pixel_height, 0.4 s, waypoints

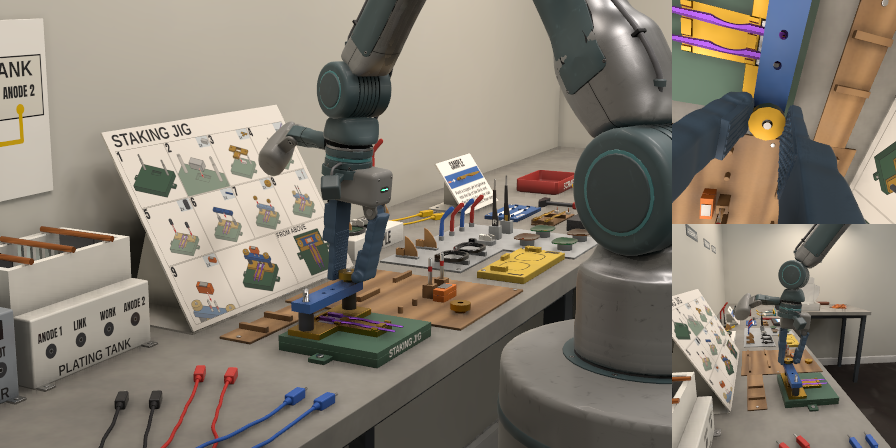R 4 379 1483, -8 100 4, -82 -9 57, 27. Base. Camera 454, 0 21 98, 100 1 0

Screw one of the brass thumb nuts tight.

R347268075501611499489 B500500500
